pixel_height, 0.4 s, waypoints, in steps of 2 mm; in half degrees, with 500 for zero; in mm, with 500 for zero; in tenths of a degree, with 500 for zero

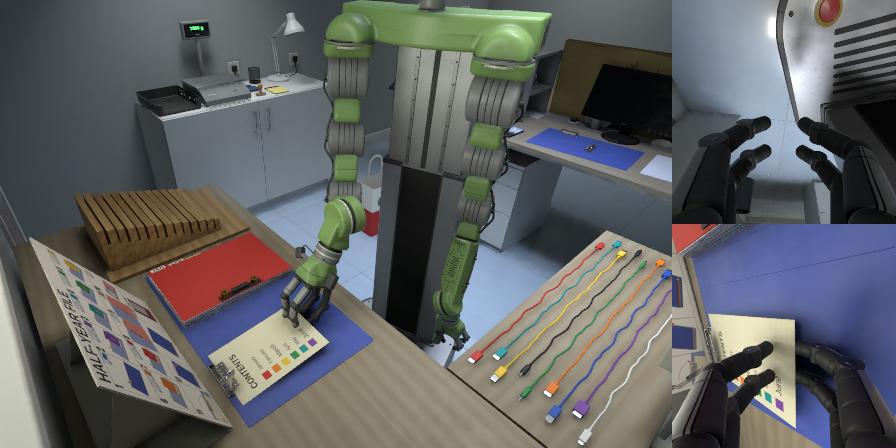R -78 687 665, -41 85 -33, 66 52 54, 21, tips 18 -19 146, 18 18 146, -18 18 146, -18 -18 146. L 420 1138 996, 26 94 23, -70 2 72, 29, tips 18 23 146, 18 -22 147, -18 -22 147, -18 22 147. Base. Camera 1576, 1 55 84, 100 -1 0

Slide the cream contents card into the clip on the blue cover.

R296319440520500475509t500496500i500504500m500504500r500496500 L451339219500500500501t500500501i500499500m500499500r500501500 B500500500
